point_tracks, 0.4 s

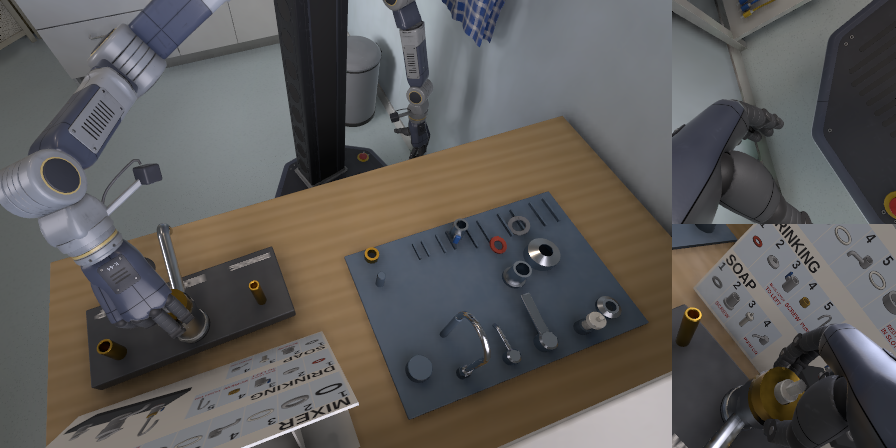R -250 124 580, 0 50 87, 65 66 -38, 46, tips 10 16 124, 25 76 125, 7 77 125, -9 40 60, -21 39 54. L 251 -291 1404, -28 9 96, -51 -86 -6, 96, tips 15 12 123, 21 -106 124, 4 -106 125, -13 -107 122, -28 -104 102. Base. Camera 1505, 0 -50 -86
0: (133.1, 274.3, 0.476)
1: (159.2, 289.1, 0.593)
2: (180.4, 321.0, 0.568)
3: (0.010, 0.016, 0.124)
4: (0.025, 0.076, 0.125)
5: (0.007, 0.077, 0.125)
6: (-0.009, 0.040, 0.060)
7: (-0.021, 0.039, 0.054)
10: (419.7, 133.2, 1.289)
11: (395.8, 129.8, 1.401)
12: (411.5, 157.4, 1.408)
13: (0.015, 0.012, 0.123)
14: (0.021, -0.106, 0.124)
15: (0.004, -0.106, 0.125)
16: (-0.013, -0.107, 0.122)
17: (-0.028, -0.104, 0.102)
base: (0.000, 0.000, 0.000)

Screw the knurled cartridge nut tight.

0: (132.2, 274.6, 0.476)
1: (161.6, 292.4, 0.590)
2: (176.2, 318.2, 0.570)
3: (0.021, 0.052, 0.113)
4: (0.022, 0.057, 0.121)
5: (0.006, 0.058, 0.119)
6: (-0.010, 0.041, 0.056)
7: (-0.021, 0.041, 0.052)
10: (419.7, 133.2, 1.289)
11: (395.8, 129.8, 1.400)
12: (411.5, 157.4, 1.408)
